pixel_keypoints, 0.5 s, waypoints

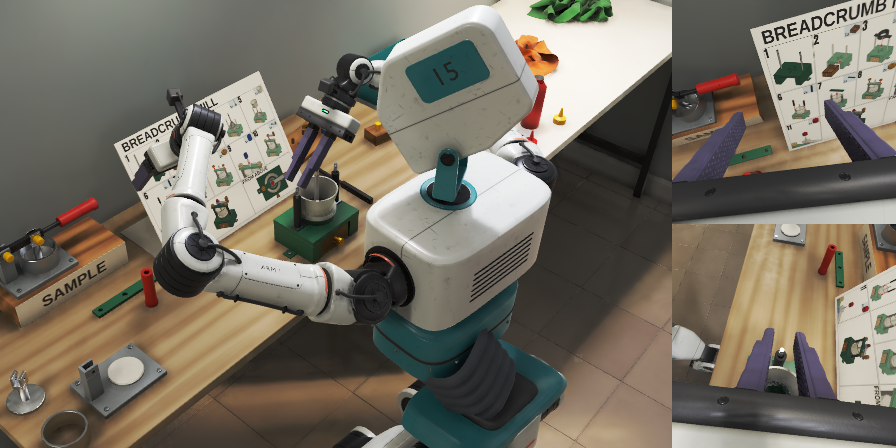R -82 -95 1734, -47 88 5, -75 -43 49, 26. L -346 -101 1645, -44 27 86, 76 -40 51, 102. Base. Camera 1231, 2 -77 -64

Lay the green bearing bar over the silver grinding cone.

R487356500468438500452425500 L344392500 B500500544
